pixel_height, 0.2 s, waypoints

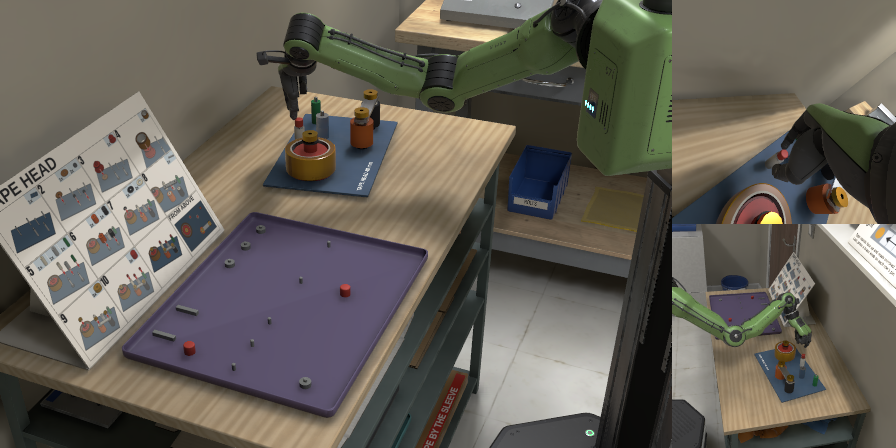R -106 796 1700, 0 100 0, -20 0 98, 15, tips 15 26 124, 15 69 126, 7 43 70, -10 41 63. Base. Camera 918, -1 54 84, 100 2 0

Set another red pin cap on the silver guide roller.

R283113128500482500501t500500500i500500500m500501503r500499503 B500500500
